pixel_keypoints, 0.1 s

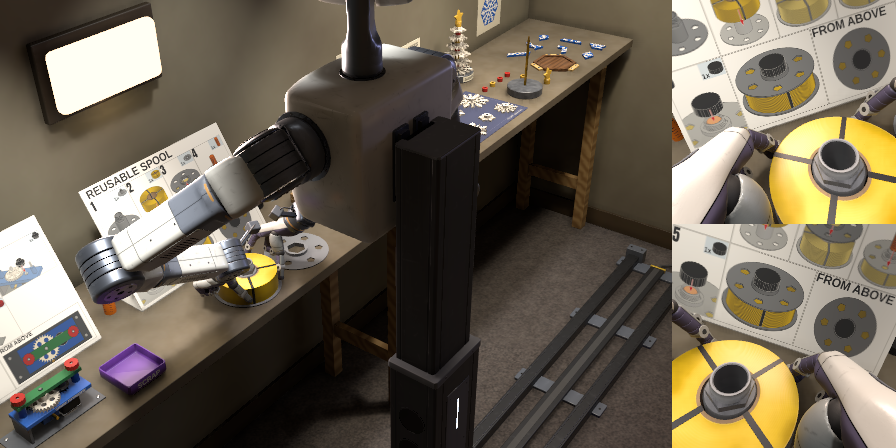R -174 99 2042, -22 94 27, -73 -34 59, 96, tips 15 -15 121, 25 99 126, 6 106 125, -10 40 66, -22 39 60. L -248 150 1967, 25 60 76, 83 27 -49, 96, tips 14 15 121, 24 -99 126, 6 -106 125, -10 -40 66, -21 -39 59. Base. Camera 1199, -4 -84 -54

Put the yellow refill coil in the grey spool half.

R440478502448562505416537501t504506502i501493502m499500500r500500500l500500500 L365548489403606489367585488t500493502i501507501m500500500r500500500l500500500 B500500500
